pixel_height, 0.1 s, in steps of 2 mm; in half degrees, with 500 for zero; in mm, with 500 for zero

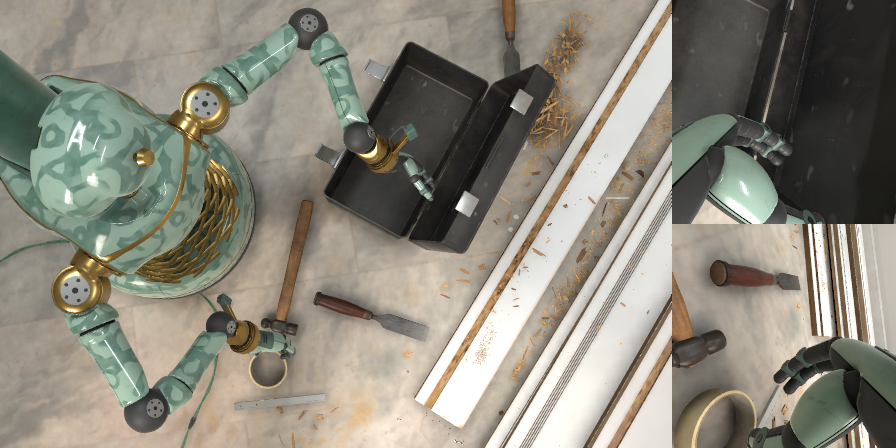R -148 1529 -80, -11 91 -39, 99 11 -2, 44, tips 13 11 104, 20 68 106, 5 67 105. L 172 1362 239, 67 26 -70, -11 -89 -44, 56, tips 13 -5 104, 20 -74 106, 6 -74 106. Camera 1644, -1 99 13, 100 1 0

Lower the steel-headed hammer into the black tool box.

R258377064499483500501t500499500i500500500m500501500 L411207130516523495499t500500500i500500500m500500500
